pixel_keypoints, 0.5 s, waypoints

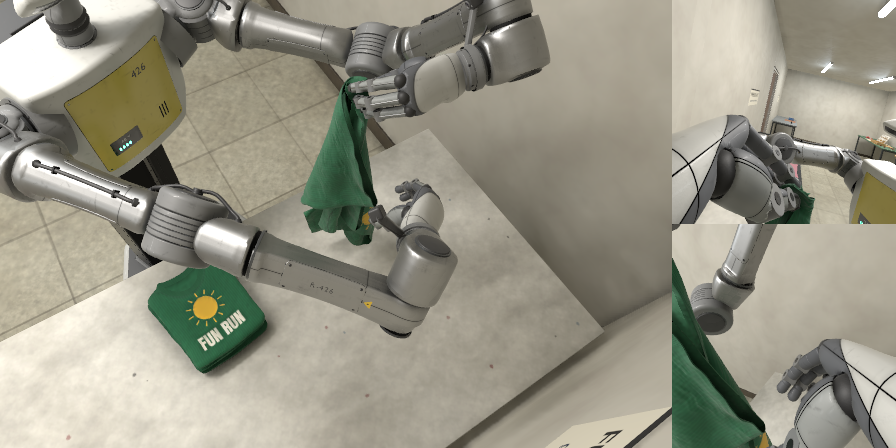R 95 -33 857, -45 -7 89, 73 -61 32, 58, tips 13 14 134, 25 88 136, 7 88 135, -11 89 131. L 39 -201 730, -82 1 57, 47 -55 69, 0, tips 17 -42 135, 25 -57 136, 6 -54 136, -12 -52 132. Base. Camera 1165, 3 -46 -89

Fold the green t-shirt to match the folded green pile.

R595468505536486501568445504t500500500i500500500m500500500r500500500 L598279499527298500522305500t506457476i494525488m499514491r500500500 B500500500
